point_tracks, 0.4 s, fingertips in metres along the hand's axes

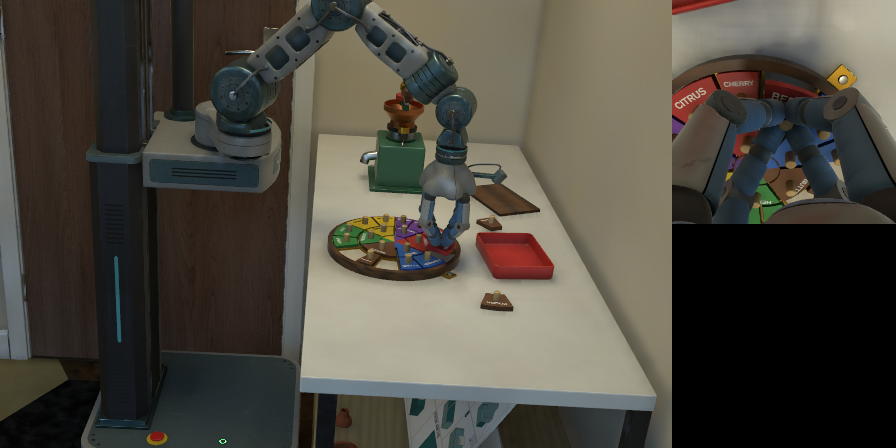R 208 24 1792, -6 92 40, -77 21 -60, 6, tips 0 -11 157, 13 0 157, 0 14 157, -13 0 156. Base. Camera 783, 6 -91 -40
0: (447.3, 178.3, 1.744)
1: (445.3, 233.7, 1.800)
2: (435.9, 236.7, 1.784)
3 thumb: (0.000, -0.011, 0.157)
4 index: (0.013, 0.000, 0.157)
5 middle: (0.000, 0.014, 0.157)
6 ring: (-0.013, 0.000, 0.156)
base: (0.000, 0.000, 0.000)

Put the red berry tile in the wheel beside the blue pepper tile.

0: (447.2, 180.3, 1.747)
1: (444.2, 235.9, 1.801)
2: (437.2, 238.1, 1.789)
3 thumb: (0.000, 0.001, 0.151)
4 index: (-0.004, 0.000, 0.147)
5 middle: (0.000, -0.003, 0.147)
6 ring: (0.003, 0.000, 0.147)
